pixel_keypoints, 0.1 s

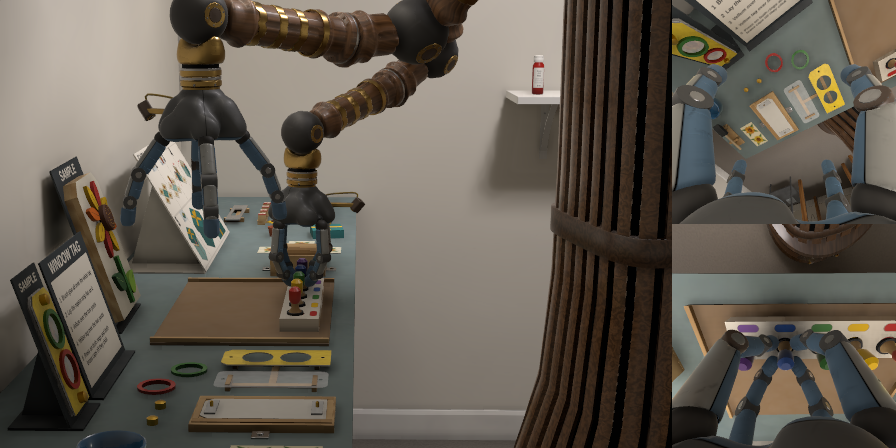R -69 102 2055, -2 98 19, -72 12 -68, 29, tips 0 -24 179, 25 0 178, 0 25 179, -23 0 178. L -192 -18 1531, 0 98 20, -20 -19 96, 195, tips 0 110 179, 110 0 179, 0 -110 179, -110 0 179. Base. Camera 1365, 0 -98 -20

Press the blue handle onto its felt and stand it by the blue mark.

R465473498476559501452566496t500492500i508500501m500508500r490500500 L366359500 B500500500
